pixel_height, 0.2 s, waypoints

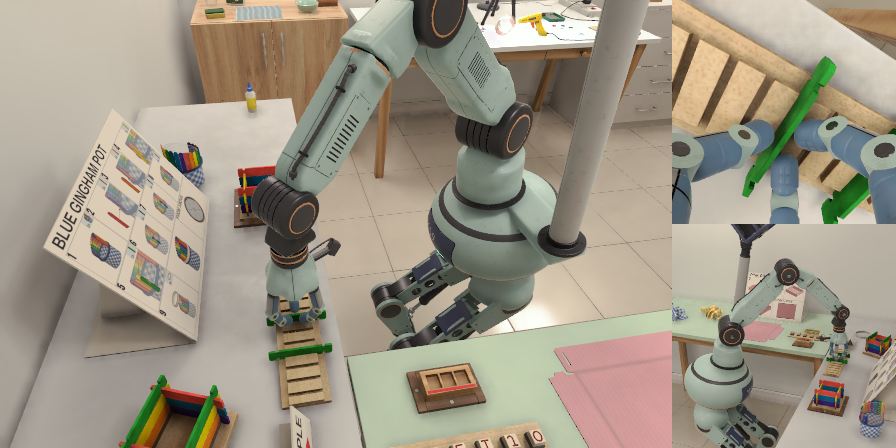R -70 637 480, 0 100 0, 17 0 -99, 16, tips 0 -16 146, 14 8 146, -13 8 147. Base. Camera 674, 0 66 75, 100 -1 0

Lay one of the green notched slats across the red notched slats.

R295314034500500500499t500501500i500500500m500500499 B500500500
